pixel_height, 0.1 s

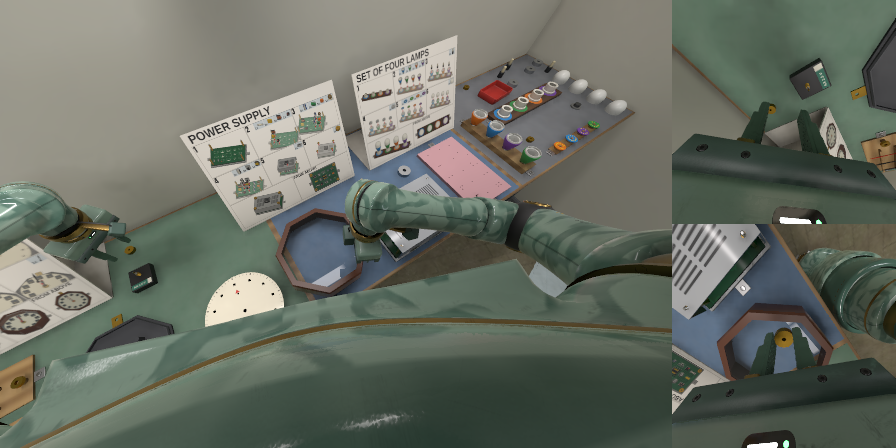R 60 519 193, 0 100 0, 9 0 -100, 24. L -546 525 199, -17 99 3, -23 -1 -97, 41. Base. Camera 629, 0 89 45, 100 0 0

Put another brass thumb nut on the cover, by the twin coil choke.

R359249110500500500489 L109240088500500500500 B500500500
